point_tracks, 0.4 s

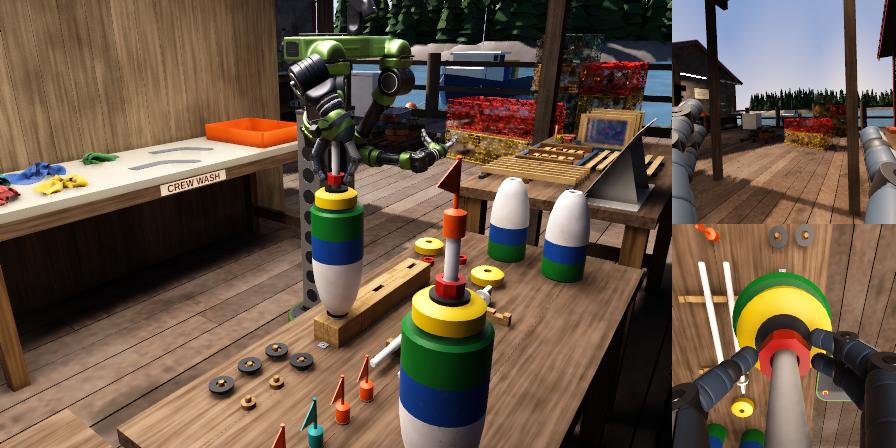R 0 -111 1191, 0 94 34, -84 -19 50, 43, tips 0 -30 145, 12 29 146, -12 30 146. L 468 -399 2319, 21 -67 72, 98 16 -13, 126, tips 0 75 145, 12 -74 147, -12 -74 147. Base. Camera 726, -1 -94 -34
0: (335.1, 123.2, 1.150)
1: (346.6, 177.0, 1.175)
2: (323.7, 173.3, 1.207)
3: (0.000, -0.030, 0.145)
4: (0.012, 0.029, 0.146)
5: (-0.012, 0.030, 0.146)
10: (436.5, 149.8, 2.233)
11: (454.5, 137.2, 2.309)
12: (422.1, 132.6, 2.329)
13: (0.000, 0.075, 0.145)
14: (0.012, -0.074, 0.147)
15: (-0.012, -0.074, 0.147)
base: (0.000, 0.000, 0.000)

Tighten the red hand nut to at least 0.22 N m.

0: (335.1, 122.8, 1.151)
1: (345.3, 174.6, 1.191)
2: (326.2, 174.8, 1.191)
3: (0.000, -0.022, 0.145)
4: (0.012, 0.021, 0.146)
5: (-0.012, 0.021, 0.146)
10: (436.6, 149.8, 2.233)
11: (454.6, 137.2, 2.309)
12: (422.2, 132.7, 2.329)
